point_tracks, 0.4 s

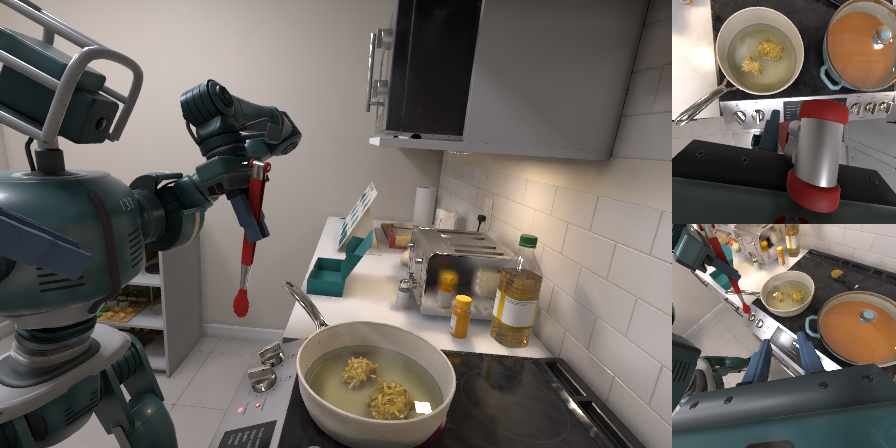R -216 23 272, 51 49 71, 73 20 -66, 36. L -124 14 546, 35 93 8, -33 20 -92, 13. Base. Camera 470, 6 -97 -24
0: (-177.7, 156.6, 0.187)
1: (53.3, 243.8, 0.290)
2: (68.0, 261.8, 0.254)
10: (228.2, 159.5, 0.537)
11: (250.6, 234.1, 0.531)
12: (261.9, 229.4, 0.562)
base: (0.000, 0.000, 0.000)

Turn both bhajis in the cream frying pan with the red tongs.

0: (-177.9, 156.6, 0.187)
1: (53.2, 243.8, 0.290)
2: (67.9, 261.8, 0.254)
10: (228.4, 159.1, 0.537)
11: (251.6, 233.4, 0.533)
12: (261.3, 229.4, 0.560)
